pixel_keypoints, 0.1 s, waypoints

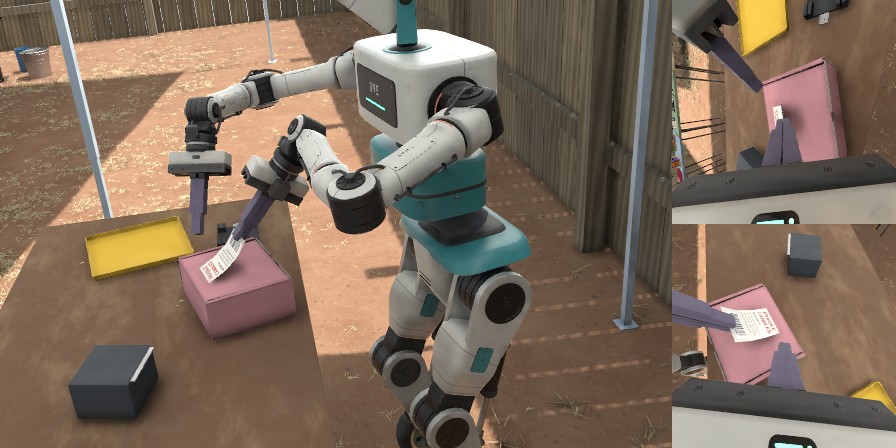R -297 11 1646, -2 99 -11, -98 0 21, 0. L -198 21 1590, -55 76 34, 79 33 52, 0. Base. Camera 1633, -9 -90 -42

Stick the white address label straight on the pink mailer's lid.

R376460467379545467369545467 L442465511415533510410529512 B500500500
